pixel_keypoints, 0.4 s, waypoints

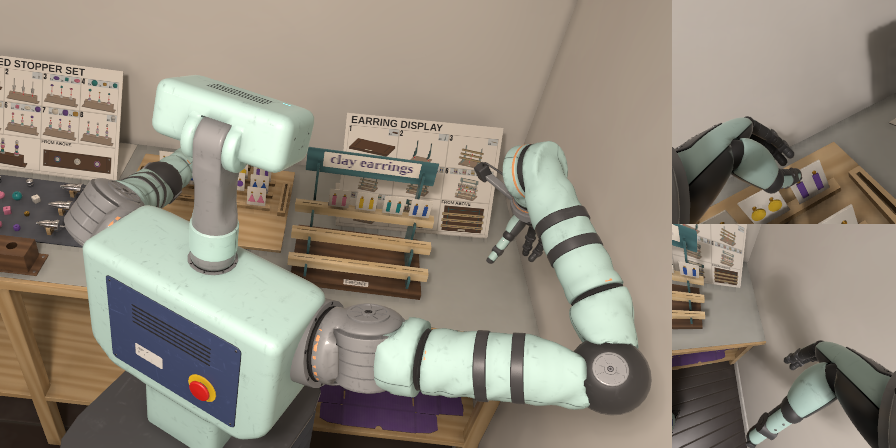R 289 52 1014, -34 79 51, 79 -6 61, 81, tips 13 -10 103, 18 89 104, 3 90 105. L -214 -186 1702, 32 65 68, -3 73 -68, 14, tips 12 -26 104, 17 -53 105, 3 -53 105. Base. Camera 1089, 11 -75 -65

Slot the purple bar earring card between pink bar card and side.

R710457500 L404362510421418508423403511t500500500m500500500 B500500500
